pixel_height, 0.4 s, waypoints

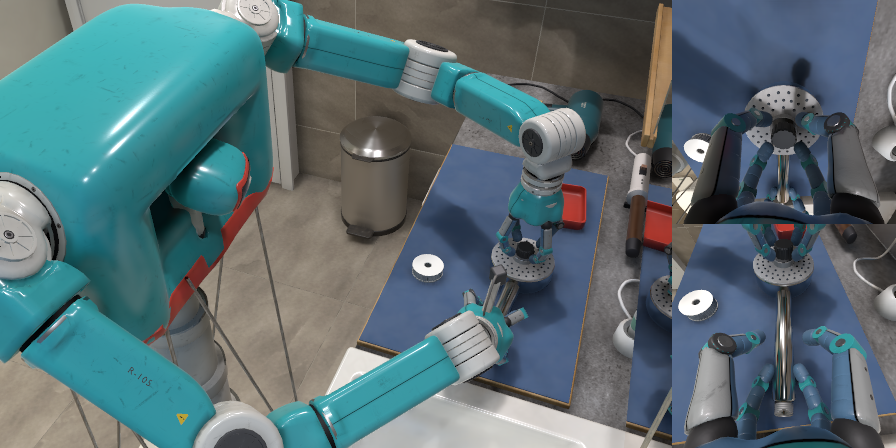R 217 783 660, 36 64 68, 41 55 -73, 46, tips 0 -36 123, 35 0 123, 0 24 125, -24 0 125. L 296 757 807, 0 100 0, 95 0 30, 38, tips 0 26 123, 26 0 123, 0 -26 123, -25 0 123. Base. Camera 832, -1 66 75, 100 2 0

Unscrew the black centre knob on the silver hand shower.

R490326049500500500485t500500500i500500501m500492497r508500497 L525245075499609500501t500500500i501500500m500499500r500500500
